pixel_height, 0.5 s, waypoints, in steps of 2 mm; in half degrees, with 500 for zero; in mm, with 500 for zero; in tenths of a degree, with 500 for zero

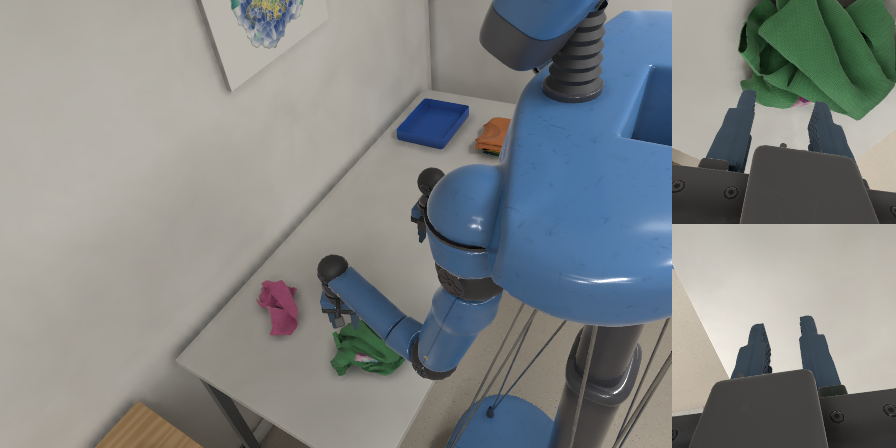R 97 1084 1052, -7 100 5, -83 -8 56, 28. L -159 1132 822, -1 100 3, 99 2 -17, 47. Base. Camera 2086, -11 68 73, 99 16 0

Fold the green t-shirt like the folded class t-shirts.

R428238501 L335323469496565499500 B500500500
